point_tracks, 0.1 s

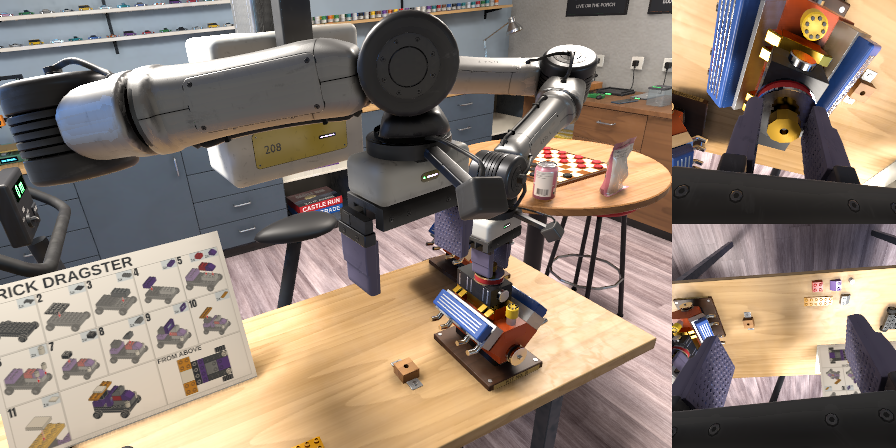R 69 30 418, 8 90 43, -85 29 -43, 94. L 282 72 817, 9 90 43, -80 32 -50, 35. Base. Camera 645, -8 -90 -43
0: (406.9, 128.2, 0.367)
1: (453.7, 236.8, 0.443)
2: (358.2, 275.6, 0.393)
10: (493.7, 202.4, 0.764)
11: (479.7, 268.1, 0.803)
12: (498.5, 257.1, 0.830)
base: (0.000, 0.000, 0.000)

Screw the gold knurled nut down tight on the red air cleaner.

0: (406.7, 128.7, 0.367)
1: (453.4, 237.1, 0.443)
2: (358.0, 275.8, 0.394)
10: (493.9, 202.7, 0.765)
11: (487.5, 265.4, 0.809)
12: (490.9, 260.3, 0.824)
